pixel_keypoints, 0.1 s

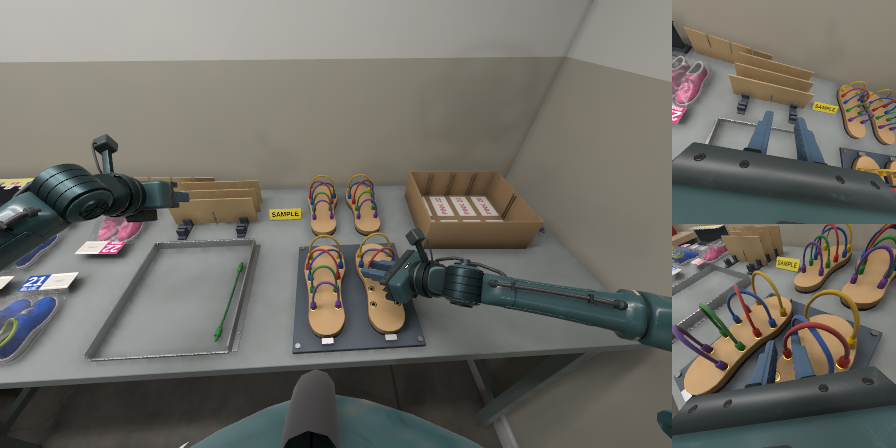R 80 103 600, -66 0 76, 65 -51 57, 21. L -344 -56 555, 2 -7 100, 100 -5 -2, 31. Base. Camera 540, 0 -75 -66

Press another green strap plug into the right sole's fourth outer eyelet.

R593580455537575458547558460 L293457500 B500500500
